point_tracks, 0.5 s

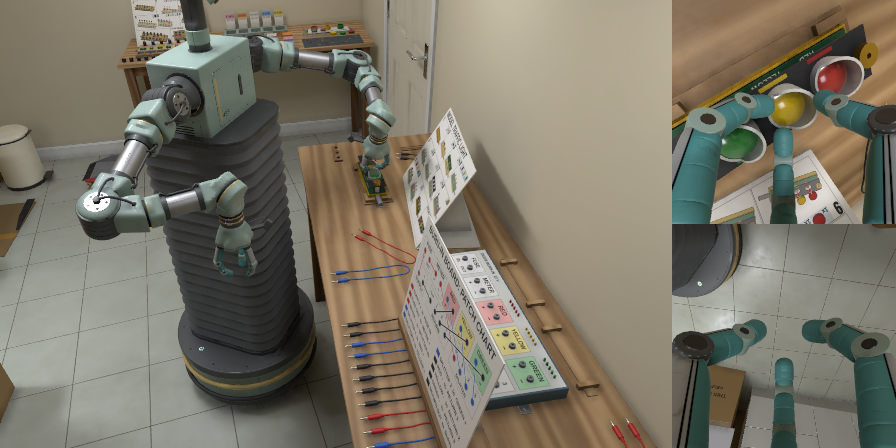R -252 117 1412, 2 82 57, -9 57 -81, 35, tips 0 -25 147, 22 13 147, -22 13 147. L 127 -204 1876, -6 49 87, -23 -85 47, 33, tips 0 36 147, 19 -7 147, -14 -9 145. Base. Camera 1016, -4 -81 -58
0: (232.7, 230.7, 1.343)
1: (241.0, 261.2, 1.435)
2: (236.0, 274.8, 1.390)
3: (0.000, -0.025, 0.147)
4: (0.022, 0.013, 0.147)
5: (-0.022, 0.013, 0.147)
10: (375.8, 142.9, 1.771)
11: (369.6, 158.2, 1.888)
12: (373.7, 170.4, 1.863)
13: (0.000, 0.036, 0.147)
14: (0.019, -0.007, 0.147)
15: (-0.014, -0.009, 0.145)
base: (0.000, 0.000, 0.000)

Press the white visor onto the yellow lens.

0: (232.5, 230.9, 1.343)
1: (240.8, 261.4, 1.434)
2: (235.8, 275.0, 1.389)
10: (375.8, 146.0, 1.783)
11: (368.9, 161.1, 1.899)
12: (373.2, 173.1, 1.875)
13: (0.000, 0.035, 0.147)
14: (0.017, -0.007, 0.146)
15: (-0.015, -0.008, 0.145)
